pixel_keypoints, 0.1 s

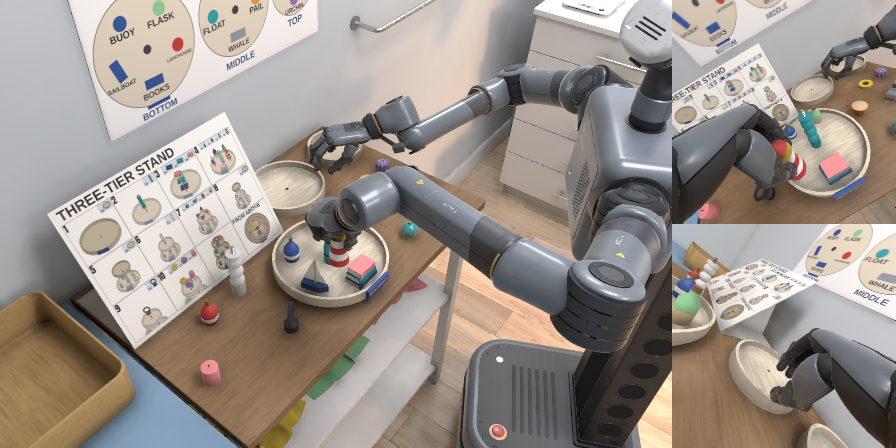R -27 -140 1487, -47 70 54, -86 -25 -44, 24, tips 17 27 124, 25 67 124, 6 67 125, -13 40 67. L 6 27 1139, 13 61 78, 75 45 -48, 22, tips 16 -27 123, 25 -65 124, 6 -67 124, -14 -43 56. Base. Camera 970, 0 -74 -68

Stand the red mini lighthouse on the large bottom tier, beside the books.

R512355500t500500500i500500500m500500500r500500500 L508434529521504527512493523t501491498i500505499m500504499r500501501
